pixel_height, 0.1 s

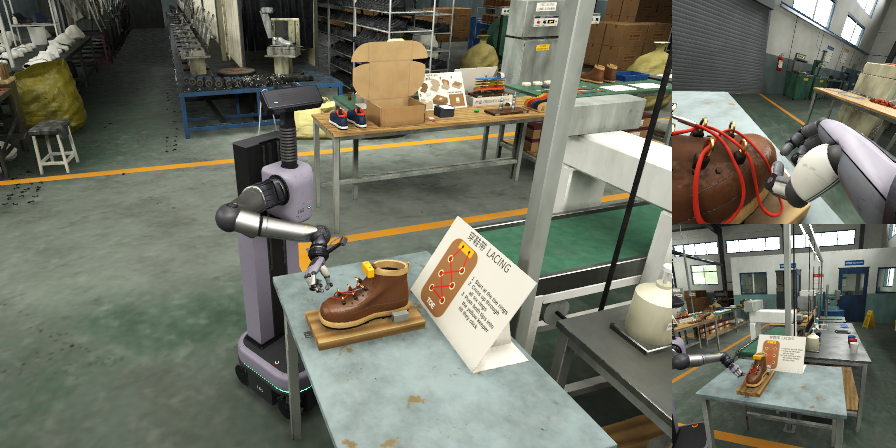R -37 856 1268, 40 75 -53, -62 -20 -76, 4, tips 15 28 90, 15 52 91, 6 37 62, -8 34 55. Base. Camera 968, 0 44 90, 100 1 0

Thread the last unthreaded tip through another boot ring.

R326295105494497499501t499500500i500500500m500500500r500500500 B500500500
